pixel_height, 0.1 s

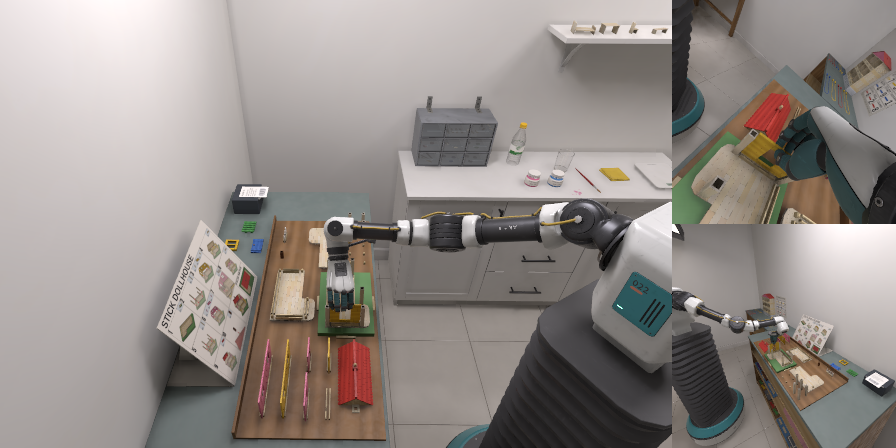R 33 990 835, 3 99 -11, 10 -12 -99, 0, tips 17 43 121, 22 59 124, 4 58 122, -13 67 122, -28 69 109. Base. Camera 1119, 0 63 77, 100 0 0

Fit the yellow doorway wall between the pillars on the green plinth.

R345303125501500499501t501507497i500496499m500497499r500500500l500500500 B500500500
